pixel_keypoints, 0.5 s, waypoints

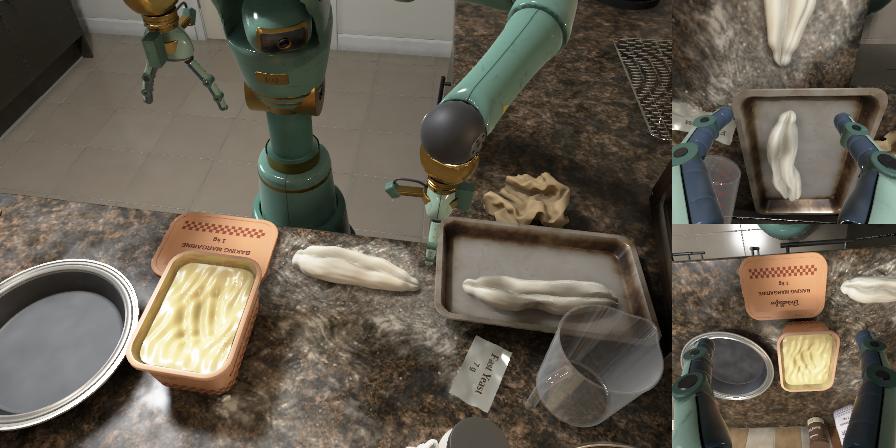R -189 -155 613, 2 67 74, 98 12 -13, 83, tips 0 -50 96, 0 49 97. L 129 19 650, 3 67 74, 24 -72 65, 62, tips 0 37 97, 0 -36 97. Camera 612, -2 -67 -74

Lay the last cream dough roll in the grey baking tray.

R321172500311309500388320500 L517429573524491562508558564t500502500i500499500
